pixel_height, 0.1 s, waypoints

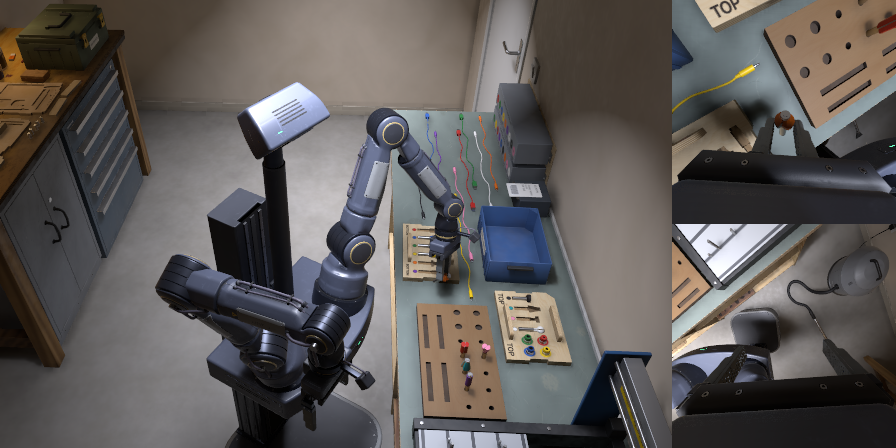R -18 1068 684, 0 100 0, -52 0 -85, 110. L 320 1334 1291, 0 95 -30, -60 -24 -76, 27. Base. Camera 1426, 0 66 75, 100 0 0

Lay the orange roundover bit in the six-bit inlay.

R327400358 L438263089517478515495
